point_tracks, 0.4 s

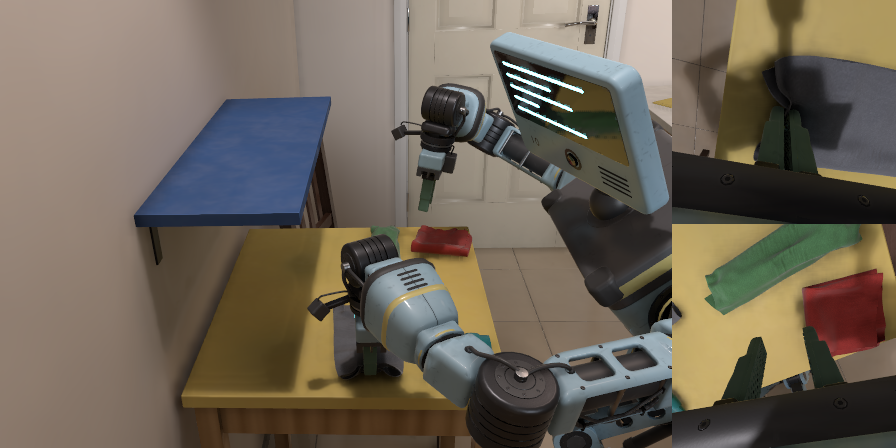R 190 -48 1389, -11 89 44, 29 -39 87, 37. L 57 237 1100, 3 87 49, 0 -49 87, 3. Base. Camera 715, -5 -90 -44
0: (434.6, 147.0, 1.337)
1: (422.5, 205.4, 1.365)
2: (427.0, 195.7, 1.414)
10: (368.9, 306.3, 1.041)
11: (368.8, 359.6, 1.109)
12: (369.4, 368.8, 1.090)
base: (0.000, 0.000, 0.000)

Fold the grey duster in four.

0: (434.7, 147.0, 1.337)
1: (422.6, 205.4, 1.365)
2: (427.1, 195.7, 1.414)
10: (371.8, 279.2, 1.034)
11: (367.7, 331.9, 1.107)
12: (368.4, 341.4, 1.088)
